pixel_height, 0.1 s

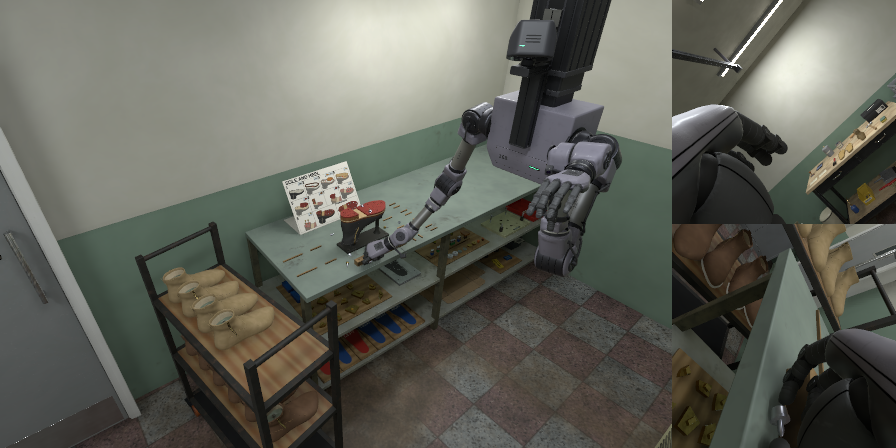R 121 1227 1574, -30 87 40, -91 -13 -40, 15, tips 16 25 108, 23 67 110, 5 43 74, -11 40 66, -27 38 59. L 448 499 776, -40 75 -52, 63 64 44, 96, tips 15 12 123, 26 -105 124, 5 -106 125, -16 -106 122, -40 -102 103. Base. Camera 1232, -2 54 84, 100 3 0

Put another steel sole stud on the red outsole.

R368261002500500500499t500500500i499500500m500501500r500500500l500500500 L543218733 B500500500
